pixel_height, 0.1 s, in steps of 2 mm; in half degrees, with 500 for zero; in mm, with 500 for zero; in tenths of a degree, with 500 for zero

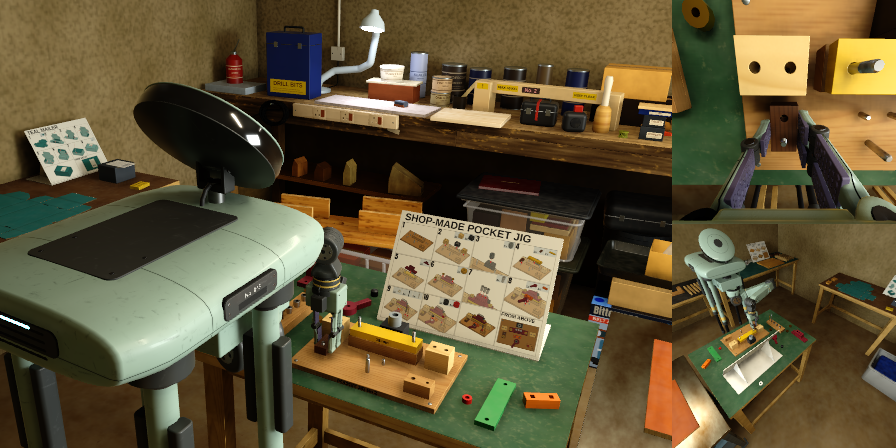R -8 807 1308, 1 100 1, 89 0 -46, 31. Base. Camera 1691, 1 36 93, 100 -2 0

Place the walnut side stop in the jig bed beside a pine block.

R325341439500500500469 B500500500
